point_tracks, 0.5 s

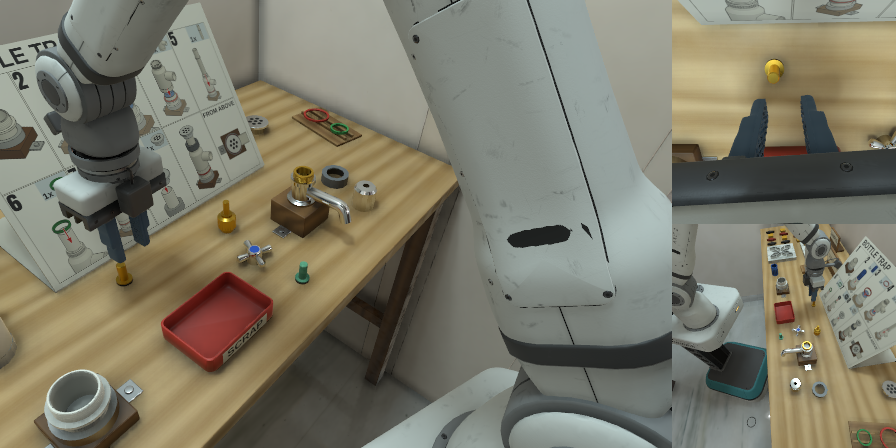R -270 26 591, -12 75 65, 50 -52 69, 28. Camera 1332, 12 -75 -65
0: (108.8, 166.4, 0.513)
1: (112.4, 253.4, 0.574)
2: (142.7, 232.8, 0.608)

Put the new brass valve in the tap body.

0: (100.5, 173.3, 0.516)
1: (103.8, 258.6, 0.578)
2: (135.1, 238.4, 0.611)
